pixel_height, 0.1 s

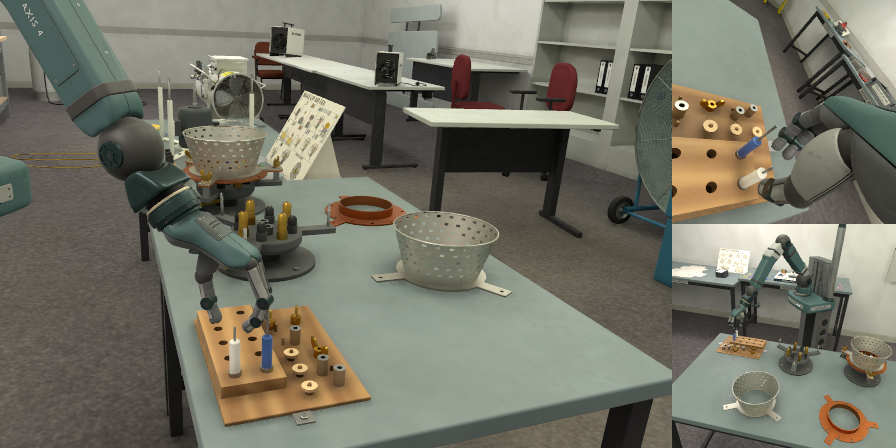R -111 358 674, 6 100 -2, 95 -6 -32, 34, tips 15 22 125, 24 71 125, 6 71 125. Base. Camera 459, 2 32 95, 100 -5 0

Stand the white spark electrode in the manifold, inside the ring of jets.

R233330081500500500491t500505500i500497500m500495500 B500500500
